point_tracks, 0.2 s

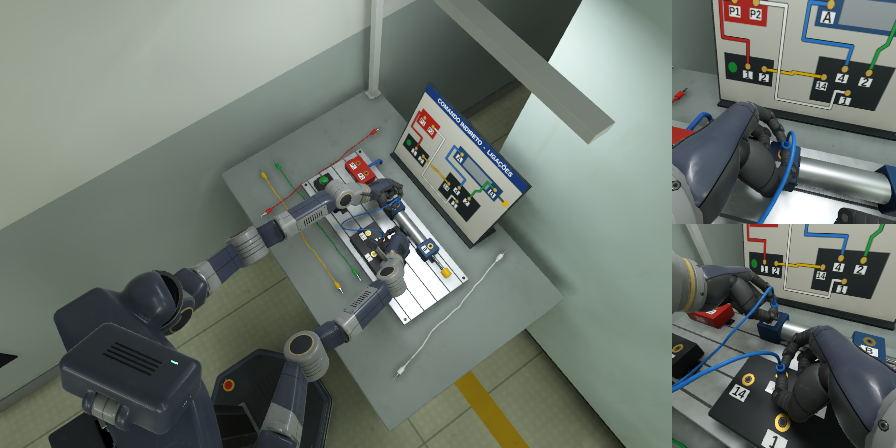R 146 46 1413, -38 -12 92, 74 -63 23, 2, tips 19 34 107, 21 57 108, 7 45 63, -10 43 56, -22 42 51. L 198 -65 1440, 61 55 57, -46 83 -31, 2, tips 20 -35 106, 20 -58 108, 6 -45 63, -10 -43 56, -22 -42 51. Base. Camera 1382, -4 -38 -92
0: (401.3, 243.8, 1.303)
1: (379.0, 239.8, 1.411)
2: (384.0, 235.4, 1.416)
3: (0.019, 0.034, 0.107)
4: (0.021, 0.057, 0.108)
5: (0.007, 0.045, 0.063)
6: (-0.010, 0.043, 0.056)
7: (-0.022, 0.042, 0.051)
10: (375.8, 179.8, 1.372)
11: (395.4, 205.3, 1.437)
12: (398.2, 199.8, 1.444)
13: (0.020, -0.035, 0.106)
14: (0.020, -0.058, 0.108)
15: (0.006, -0.045, 0.063)
16: (-0.010, -0.043, 0.056)
17: (-0.022, -0.042, 0.051)
base: (0.000, 0.000, 0.000)

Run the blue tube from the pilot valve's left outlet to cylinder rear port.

0: (401.0, 243.8, 1.303)
1: (378.3, 240.3, 1.410)
2: (384.1, 235.1, 1.416)
3: (0.018, 0.031, 0.107)
4: (0.019, 0.060, 0.108)
6: (-0.010, 0.044, 0.056)
10: (376.0, 180.0, 1.372)
11: (395.3, 206.0, 1.437)
12: (398.7, 199.5, 1.445)
13: (0.020, -0.032, 0.106)
14: (0.019, -0.061, 0.108)
15: (0.006, -0.044, 0.063)
16: (-0.010, -0.044, 0.055)
17: (-0.021, -0.041, 0.051)
